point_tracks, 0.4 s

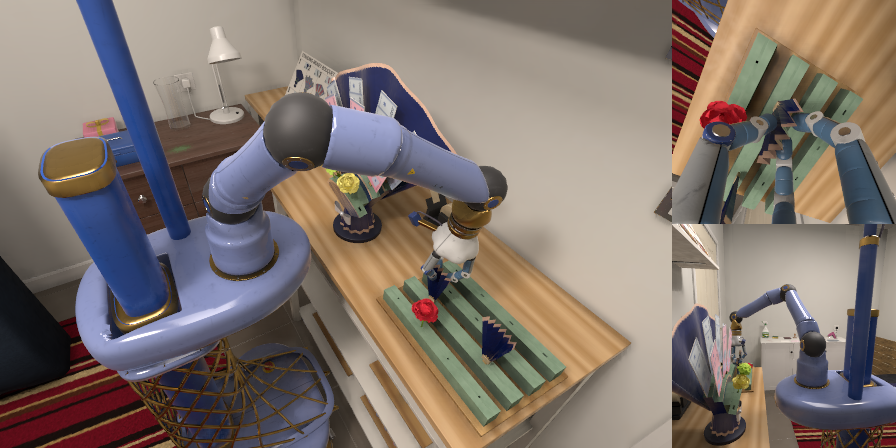R 225 104 805, -7 65 76, 89 -31 35, 18, tips 0 -17 146, 15 9 147, -14 9 147. Base. Camera 754, -2 -76 -65
0: (456.6, 236.5, 0.714)
1: (431.9, 274.0, 0.798)
2: (445.7, 267.8, 0.811)
3: (0.000, -0.017, 0.146)
4: (0.015, 0.009, 0.147)
5: (-0.014, 0.009, 0.147)
base: (0.000, 0.000, 0.000)

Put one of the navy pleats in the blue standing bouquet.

0: (457.6, 233.2, 0.707)
1: (433.3, 271.0, 0.792)
2: (445.8, 265.5, 0.804)
3: (0.000, -0.018, 0.146)
4: (0.008, 0.004, 0.147)
5: (-0.015, 0.008, 0.147)
